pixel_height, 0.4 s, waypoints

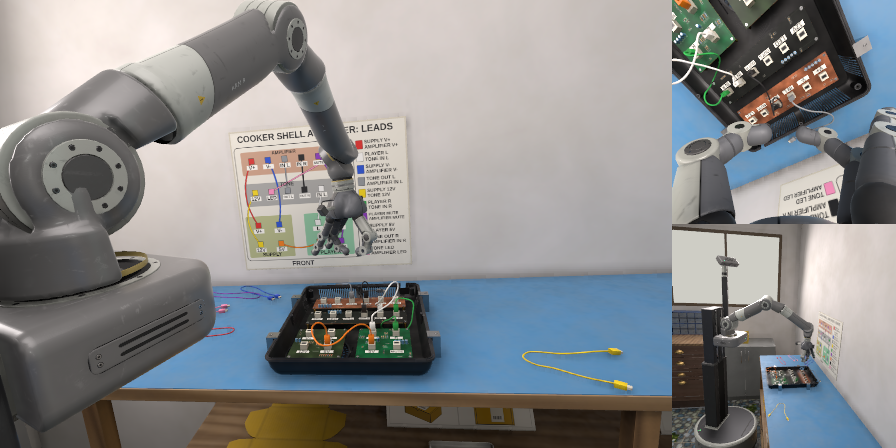R 23 278 972, 6 100 -4, -71 8 70, 29, tips 0 -27 158, 30 120 161, 0 25 160, -30 125 157. Base. Camera 437, -2 19 98, 100 8 0

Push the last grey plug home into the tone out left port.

R358251159504560504500t500500501i500502498m500500500r500500500 B500500500
